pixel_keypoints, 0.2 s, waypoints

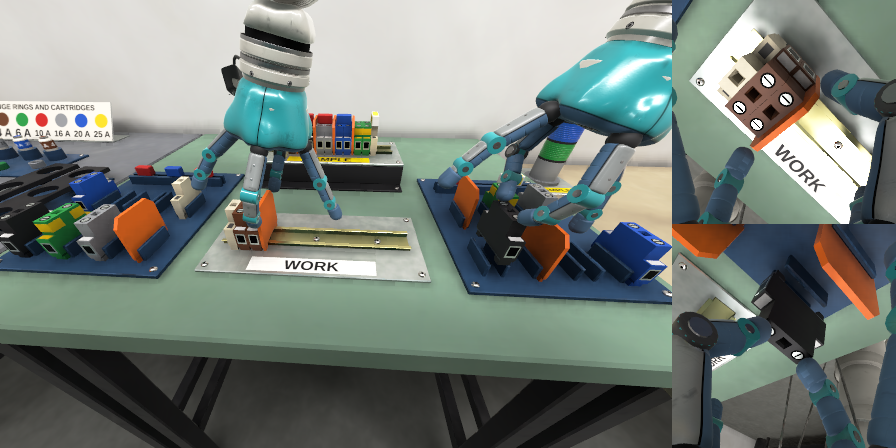R 179 -21 240, -31 77 57, -5 58 -81, 27, tips 0 -20 121, 75 0 122, 0 21 122, -76 0 122. L -84 -30 294, -23 77 59, 7 -59 80, 63, tips 0 38 123, 78 0 120, 0 -39 123, -86 0 117. Base. Head 7 36. Camera 206, 0 -81 -59

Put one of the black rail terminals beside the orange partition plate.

R803259496671455474689479525t500521488i500500499m500470480r500500500 L421275453430424479400479458t500502500i514500491m500497499r496500497 B500500500
